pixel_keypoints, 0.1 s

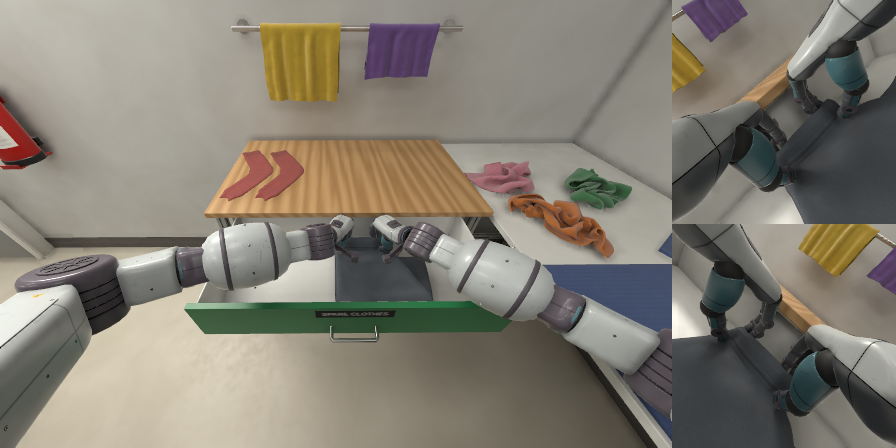R 153 63 853, -5 48 88, -36 -83 43, 30, tips 21 33 153, 30 83 155, 6 83 154. L 25 63 851, 5 49 87, -34 83 -45, 30, tips 21 -32 153, 30 -83 155, 6 -83 155. Base. Head 0 42. Camera 673, 0 -74 -67

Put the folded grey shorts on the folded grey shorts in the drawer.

R551501490546535492539512495t500500500i500500500m500501500 L505502491505531498508517491t500500500i500499500m500500500 B500500500
